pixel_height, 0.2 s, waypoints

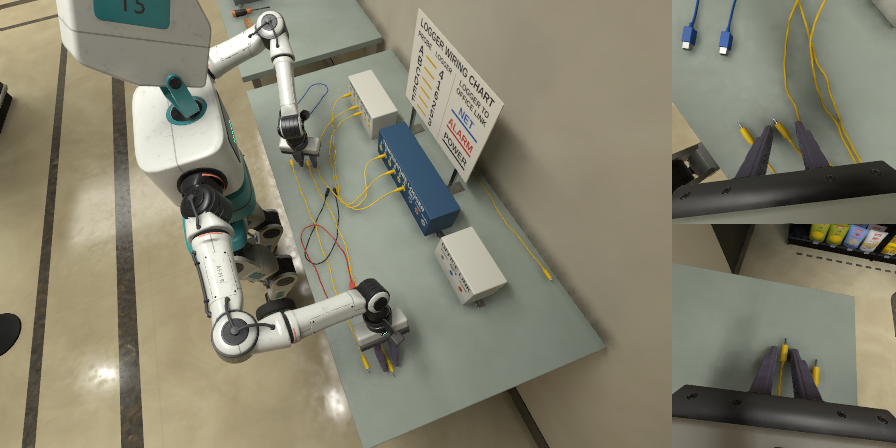R 80 956 87, 18 87 -47, -93 0 -36, 24. L -167 956 774, 4 97 25, 99 0 -17, 41. Base. Camera 973, -6 88 47, 100 7 0

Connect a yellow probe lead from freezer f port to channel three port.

R388362016500500500476 L307163016500500500460 B500500500
